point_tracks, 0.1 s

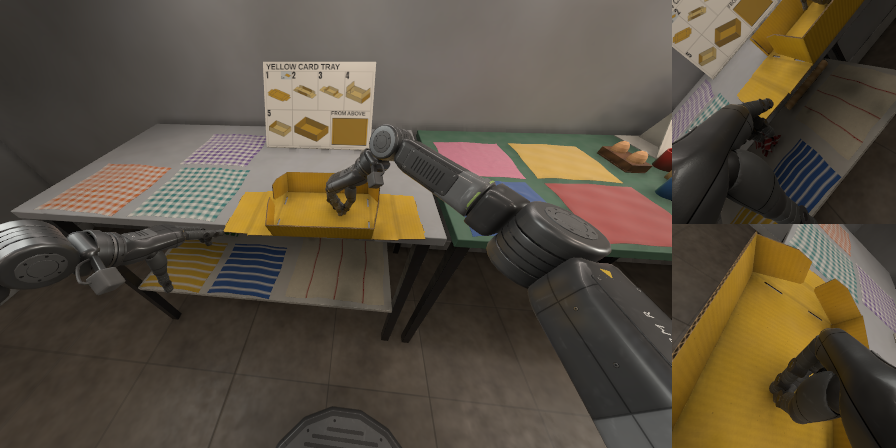R 14 -36 614, 2 70 71, -97 -15 18, 0, tips 12 41 123, 21 47 124, 4 49 125, -12 51 122, -28 90 109. L -320 88 493, 7 62 78, -45 72 -52, 96, tips 15 13 123, 26 -135 107, 4 -106 125, -13 -106 122, -28 -104 102. Base. Head 6 36. Camera 1267, -2 -71 -71
0: (339.9, 172.1, 0.529)
1: (343.5, 210.5, 0.612)
2: (336.4, 209.4, 0.616)
3: (0.012, 0.041, 0.123)
4: (0.021, 0.047, 0.124)
5: (0.004, 0.049, 0.125)
6: (-0.012, 0.051, 0.122)
7: (-0.028, 0.090, 0.109)
10: (150.5, 230.9, 0.399)
11: (167.4, 285.8, 0.463)
12: (209.3, 242.8, 0.524)
13: (0.015, 0.013, 0.123)
14: (0.026, -0.135, 0.107)
15: (0.004, -0.106, 0.125)
16: (-0.013, -0.106, 0.122)
17: (-0.028, -0.104, 0.102)
base: (0.000, 0.000, 0.000)
head: (0.106, 0.627)

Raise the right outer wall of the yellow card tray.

0: (339.6, 176.1, 0.537)
1: (343.2, 213.5, 0.620)
2: (336.2, 212.5, 0.624)
3: (0.016, 0.054, 0.119)
4: (0.021, 0.044, 0.122)
5: (0.004, 0.047, 0.124)
10: (161.9, 243.3, 0.416)
11: (180.3, 292.7, 0.485)
12: (217.2, 249.0, 0.542)
13: (0.016, 0.013, 0.123)
14: (0.026, -0.139, 0.102)
17: (-0.028, -0.104, 0.103)
